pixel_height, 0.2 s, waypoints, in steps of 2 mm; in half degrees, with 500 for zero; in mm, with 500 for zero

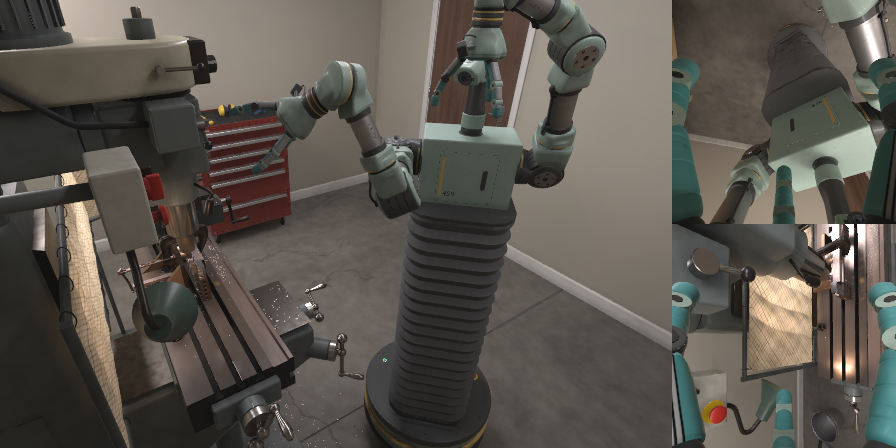R -173 289 870, -80 57 18, 56 82 -13, 142, tips 0 -82 147, 71 41 147, -71 41 147. L 302 205 895, 0 100 0, -97 0 22, 142, tips 0 82 147, 71 -41 147, -71 -41 147. Camera 1750, 0 50 87, 100 0 0

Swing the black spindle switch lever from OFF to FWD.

R253150721i500500500 L472101773500500500500
